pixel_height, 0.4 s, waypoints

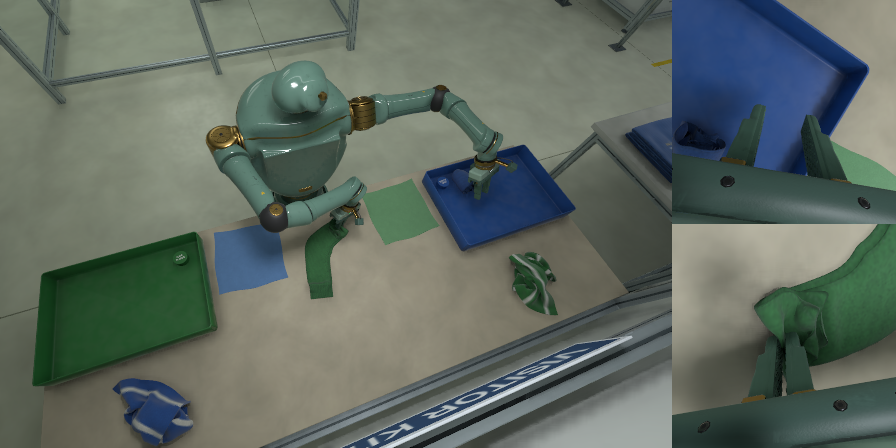R 57 1067 544, -18 97 -15, -74 -23 -63, 6. L 573 920 612, 26 91 -33, -77 -1 -63, 36. Base. Camera 1094, 4 89 46, 100 -4 0

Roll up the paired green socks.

R337224044518500479499 L480192174 B500500500
